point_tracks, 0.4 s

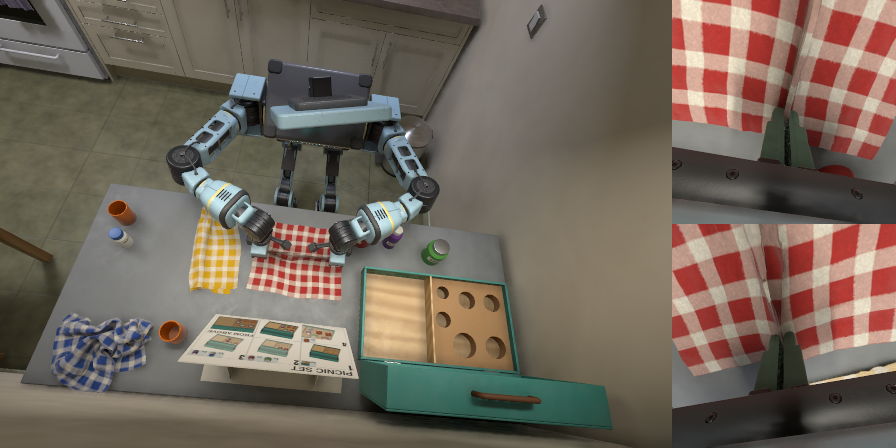R -250 92 1127, -13 42 90, -9 90 -43, 2. L -7 121 1149, -14 42 90, 8 -90 43, 2. Base. Camera 1111, 13 -43 -90
0: (260.2, 236.3, 1.019)
1: (263.3, 246.6, 1.131)
2: (262.1, 252.6, 1.122)
10: (337.8, 245.3, 1.041)
11: (333.2, 254.4, 1.154)
12: (332.7, 260.4, 1.144)
base: (0.000, 0.000, 0.000)

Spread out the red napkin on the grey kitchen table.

0: (258.7, 227.9, 0.962)
1: (262.0, 239.9, 1.074)
2: (260.9, 245.6, 1.066)
10: (340.8, 238.0, 0.985)
11: (335.6, 248.6, 1.097)
12: (335.1, 254.2, 1.088)
